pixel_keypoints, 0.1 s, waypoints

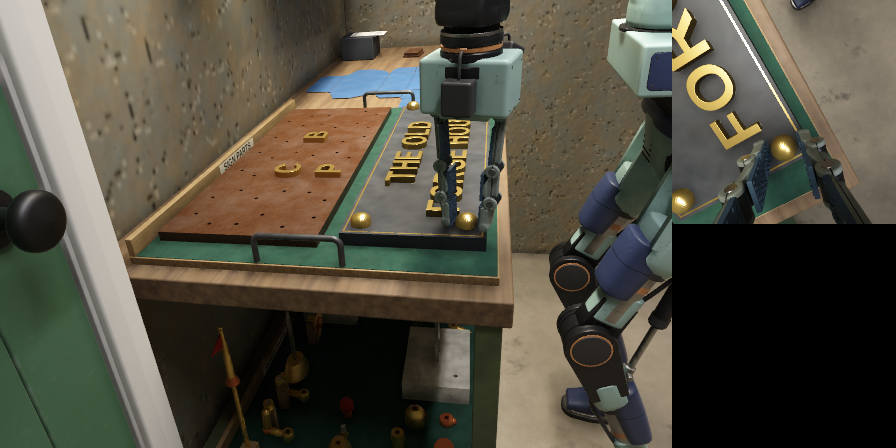R 158 -18 653, 9 88 46, 87 16 -47, 31. Base. Camera 1202, -9 -89 -46

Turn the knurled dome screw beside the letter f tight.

R631332504611485472646470531 B500500500
